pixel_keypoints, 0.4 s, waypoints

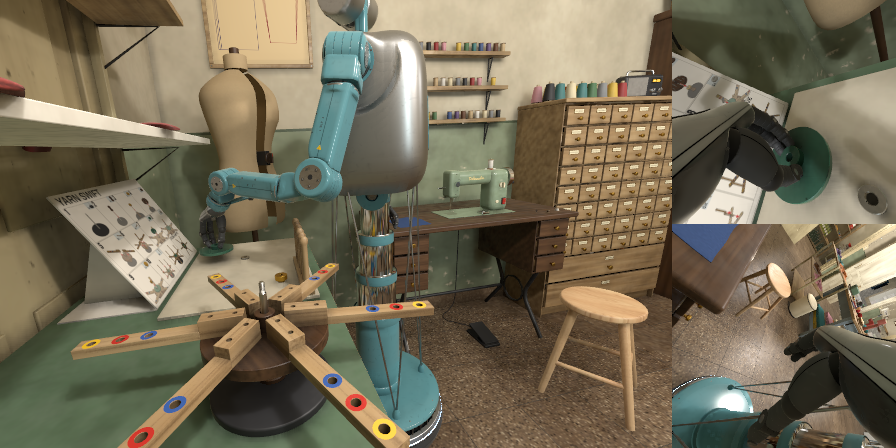R 190 6 1327, -4 100 -3, 98 3 -18, 96, tips 15 -12 123, 21 106 124, 4 106 125. L -369 61 965, 4 97 23, 84 9 -54, 24, tips 16 -28 124, 24 -68 125, 6 -67 125. Base. Camera 329, -5 -97 -24

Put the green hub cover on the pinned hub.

R545459500t500500500 L377450348386517357379516351t501489497i499505499m500506498 B500500500
